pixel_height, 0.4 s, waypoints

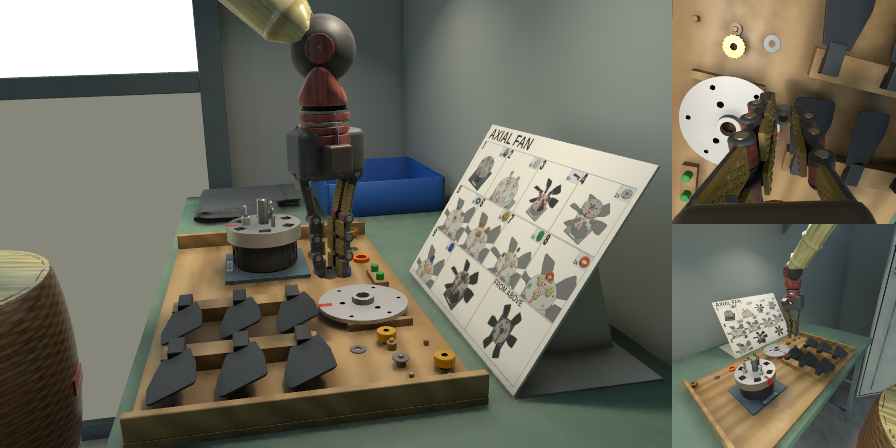R -18 267 746, 0 100 -1, -90 -1 -44, 14. Base. Camera 387, -1 28 96, 100 3 0

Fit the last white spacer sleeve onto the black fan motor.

R293212154501500501497 B500500500
